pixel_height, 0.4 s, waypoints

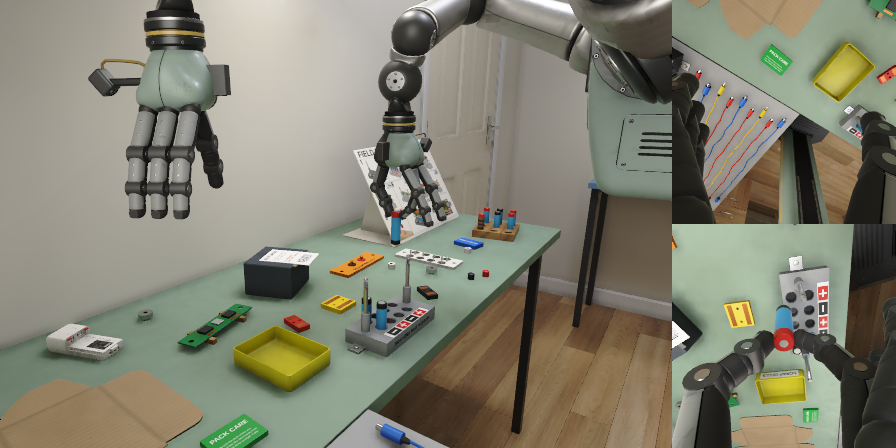R 113 216 863, 0 100 1, 75 0 -66, 13, tips 0 -16 145, 23 82 143, 0 14 146, -23 82 143. L -166 103 522, 0 100 0, 13 0 99, 126, tips 0 76 145, 23 -74 147, 0 -74 147, -23 -74 147. Base. Camera 428, 0 27 96, 100 1 0

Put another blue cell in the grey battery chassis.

R392255126500493501488t500512495i500500500m500482492r500500500 L190187324
